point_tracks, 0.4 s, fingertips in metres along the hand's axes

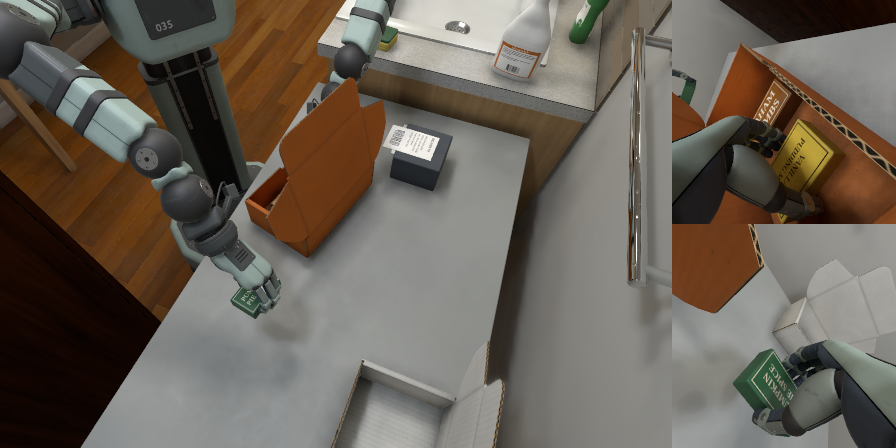R -136 112 694, -8 66 75, 86 42 -28, 46, tips 13 11 104, 18 69 105, 3 69 105, -11 69 102. L -31 -95 950, 17 56 81, 57 -73 39, 68, tips 12 1 105, 18 -79 106, 3 -80 105, -11 -80 102. Base. Camera 773, 0 -54 -84
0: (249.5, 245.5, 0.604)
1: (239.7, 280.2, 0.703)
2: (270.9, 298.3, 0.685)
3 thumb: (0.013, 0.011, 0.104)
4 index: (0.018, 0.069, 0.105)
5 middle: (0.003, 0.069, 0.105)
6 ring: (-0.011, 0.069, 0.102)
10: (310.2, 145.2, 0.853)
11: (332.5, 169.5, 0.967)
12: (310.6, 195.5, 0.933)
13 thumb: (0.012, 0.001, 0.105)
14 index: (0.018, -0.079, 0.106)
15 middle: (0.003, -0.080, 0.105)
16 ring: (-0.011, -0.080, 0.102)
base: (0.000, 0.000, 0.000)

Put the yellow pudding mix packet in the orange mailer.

0: (249.6, 245.4, 0.604)
1: (243.2, 282.1, 0.701)
2: (267.4, 296.2, 0.687)
3 thumb: (0.013, 0.022, 0.103)
4 index: (0.018, 0.062, 0.104)
5 middle: (0.003, 0.066, 0.105)
6 ring: (-0.010, 0.067, 0.102)
10: (308.2, 132.0, 0.823)
11: (329.7, 160.6, 0.934)
12: (310.5, 183.0, 0.906)
13 thumb: (0.012, -0.007, 0.105)
14 index: (0.018, -0.072, 0.106)
15 middle: (0.003, -0.071, 0.105)
16 ring: (-0.011, -0.072, 0.102)
